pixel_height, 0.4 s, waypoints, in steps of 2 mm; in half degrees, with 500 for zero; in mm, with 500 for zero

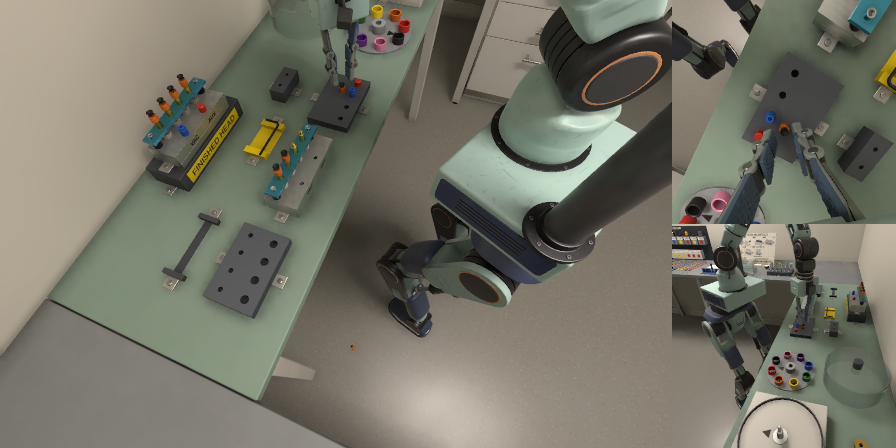R -14 499 609, 0 100 0, -92 0 -38, 24. Camera 1430, -5 90 44, 100 5 0

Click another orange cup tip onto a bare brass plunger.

R341081451500500501500
